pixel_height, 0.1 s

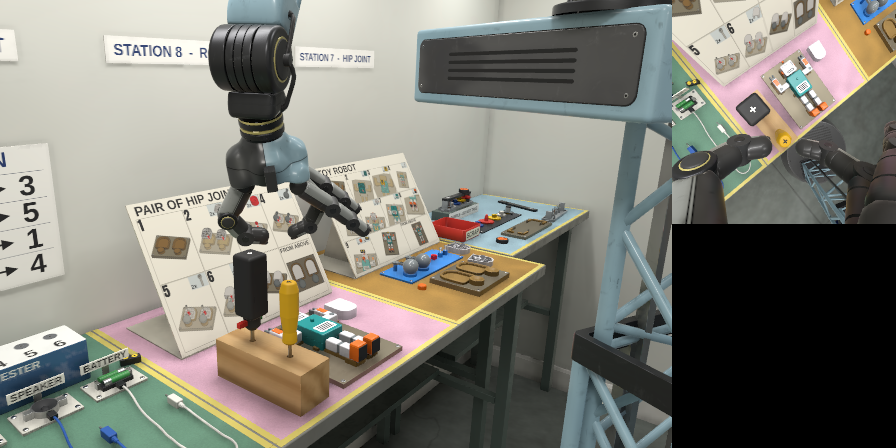R -84 246 804, 7 94 34, 98 -13 16, 27, tips 0 -26 158, 30 125 157, 0 24 160, -30 125 156. Camera 510, 0 27 96, 100 -1 0

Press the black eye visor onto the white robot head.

R260234268499481500499t500500500i500500500m500501500r500501500
